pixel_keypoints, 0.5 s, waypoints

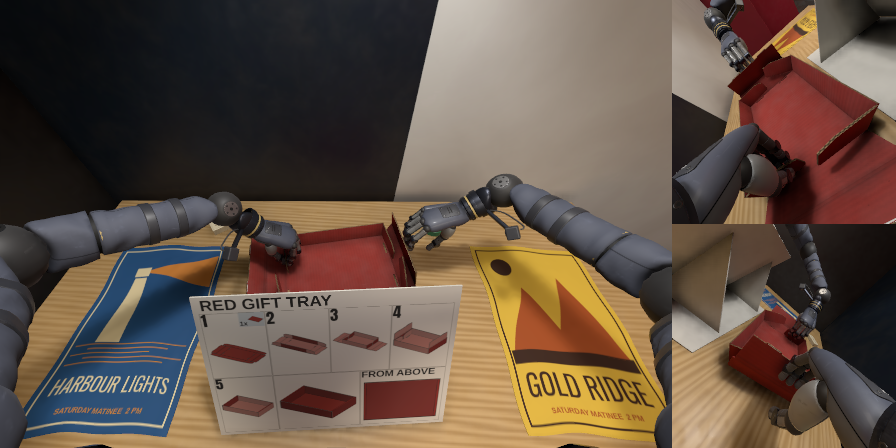R 217 56 682, -26 65 71, -96 -10 -26, 40, tips 15 19 124, 21 74 125, 4 73 125, -12 75 122, -27 77 110. L -132 97 713, 0 65 76, -99 9 -8, 0, tips 16 -40 123, 21 -53 126, 5 -52 125, -14 -59 123, -27 -59 110. Base. Head 0 49. Camera 1441, 0 -66 -75

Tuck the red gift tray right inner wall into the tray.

R593484490581533493558531490t500500500i500500500m500501500r500500500l500500500 L444514512445557509456555510t501482492i499513495m500505498r500500500l500501500 B500500500 E500501
